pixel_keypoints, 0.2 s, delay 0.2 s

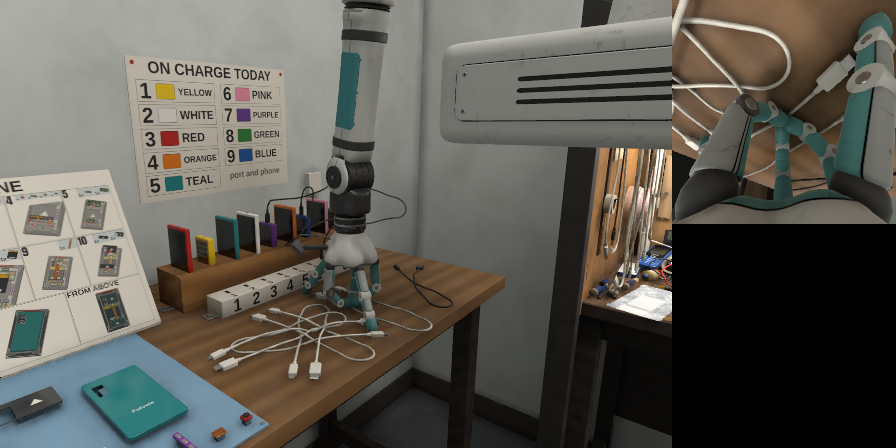R 27 157 865, 1 97 23, 80 -14 58, 0, tips 0 -7 134, 104 -33 137, 5 4 135, -6 5 135, -104 -33 137. Base. Camera 354, -1 -97 -23

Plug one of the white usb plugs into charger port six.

R513520495508612493518607498t500518482i492502505m487485485r512487485l504501503 B500500500
